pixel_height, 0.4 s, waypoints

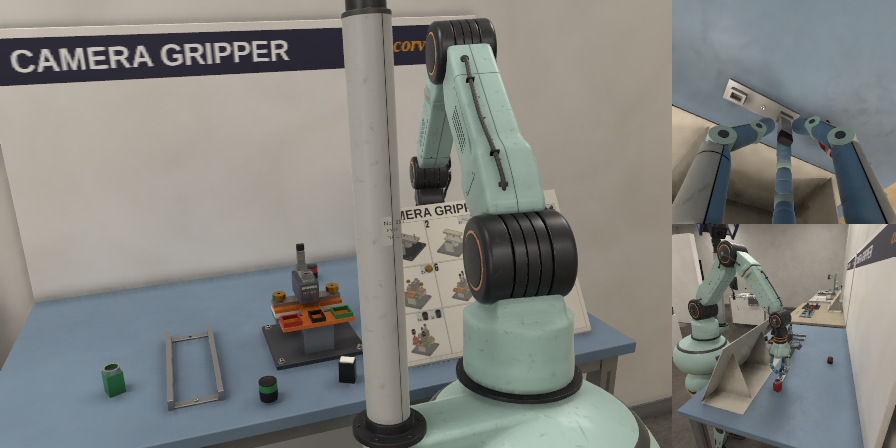R 194 520 1213, 1 100 0, 96 -1 27, 22, tips 0 -21 147, 17 10 147, -15 9 147. Base. Camera 574, -1 30 95, 100 4 0

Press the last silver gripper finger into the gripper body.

R427278052500500500478t500510500i492495500m509495500 B500500500
